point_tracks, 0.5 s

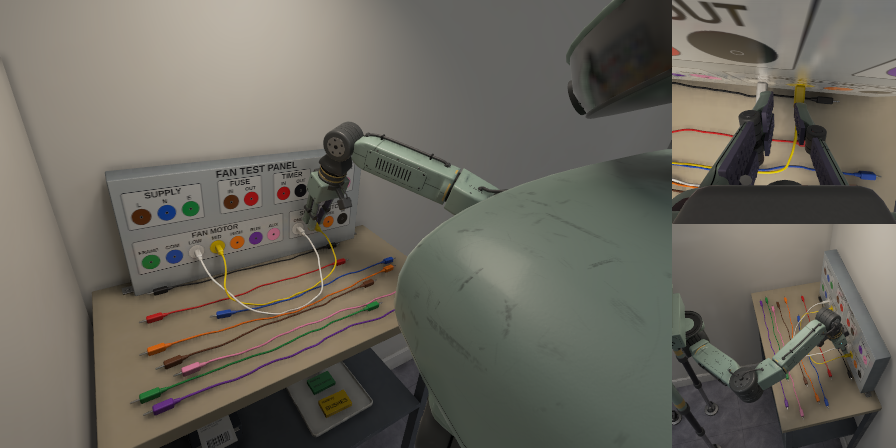R -54 -13 911, -29 67 69, 79 -23 56, 22. Base. Camera 529, 7 -89 -46
0: (326.8, 184.0, 0.829)
1: (307.5, 219.9, 0.899)
2: (320.8, 216.3, 0.923)
base: (0.000, 0.000, 0.000)

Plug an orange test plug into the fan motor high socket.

0: (290.4, 197.2, 0.741)
1: (269.4, 241.5, 0.791)
2: (279.7, 233.7, 0.825)
